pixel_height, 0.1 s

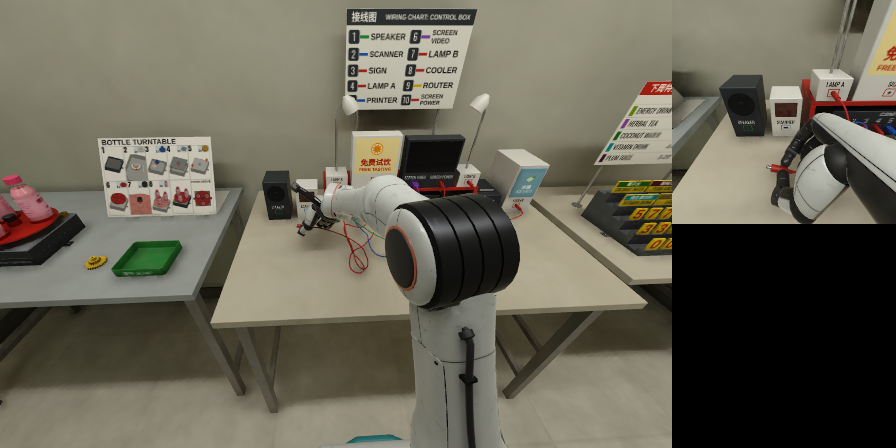R -113 556 715, -54 83 10, 24 4 97, 0, tips 24 51 154, 26 79 157, 9 63 90, -14 59 81, -31 59 73. Base. Head -3 37. Camera 622, 0 60 80, 100 0 0

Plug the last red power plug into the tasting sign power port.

R309221101493509502501t501506497i501496498m500500500r500501499l501500500 B500500500
